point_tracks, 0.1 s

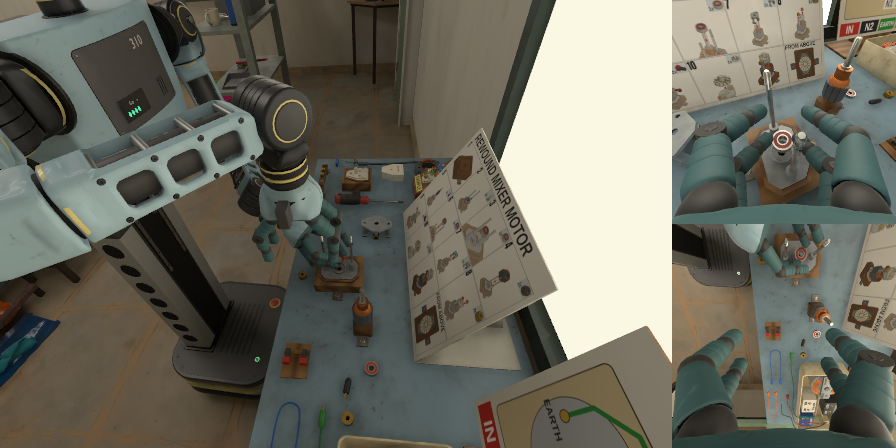R -54 35 495, 7 71 70, 99 0 -11, 86, tips 19 -51 131, 19 51 131, -19 51 131, -19 -51 131. L 5 66 688, 82 57 -2, -47 65 -60, 34, tips 19 25 131, 19 -25 131, -19 -20 133, -19 17 133. Base. Camera 619, -7 -71 -70
0: (287.7, 184.9, 0.411)
1: (269.0, 244.7, 0.501)
2: (334.4, 245.4, 0.489)
3: (0.019, -0.051, 0.131)
4: (0.019, 0.051, 0.131)
5: (-0.019, 0.051, 0.131)
6: (-0.019, -0.051, 0.131)
10: (293.1, 222.0, 0.690)
11: (331.6, 261.8, 0.671)
12: (342.9, 244.5, 0.704)
13: (0.019, 0.025, 0.131)
14: (0.019, -0.025, 0.131)
15: (-0.019, -0.020, 0.133)
16: (-0.019, 0.017, 0.133)
base: (0.000, 0.000, 0.000)

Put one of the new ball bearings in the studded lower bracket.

0: (287.8, 184.8, 0.411)
1: (269.1, 244.7, 0.501)
2: (334.4, 245.4, 0.489)
4: (0.019, 0.052, 0.130)
5: (-0.019, 0.051, 0.132)
6: (-0.019, -0.051, 0.132)
10: (293.4, 222.6, 0.693)
11: (331.5, 262.4, 0.674)
12: (342.9, 245.3, 0.707)
15: (-0.021, -0.013, 0.131)
16: (-0.019, 0.010, 0.131)
